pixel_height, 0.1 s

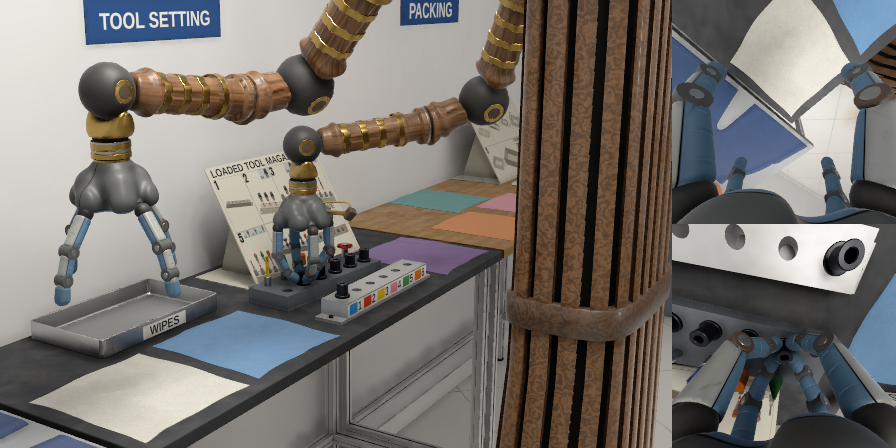R -71 589 1922, 0 100 0, -93 0 -38, 17, tips 0 -17 178, 18 -1 178, 0 20 178, -19 0 178. L -333 417 1358, 0 100 0, 55 0 84, 195, tips 0 110 179, 110 0 179, 0 -110 179, -110 0 179. Base. Camera 648, 0 24 97, 100 0 0

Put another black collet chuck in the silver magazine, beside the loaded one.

R303273060500500500485t500526483i464501474m500463473r536500474 L118274231500500500500 B500500500
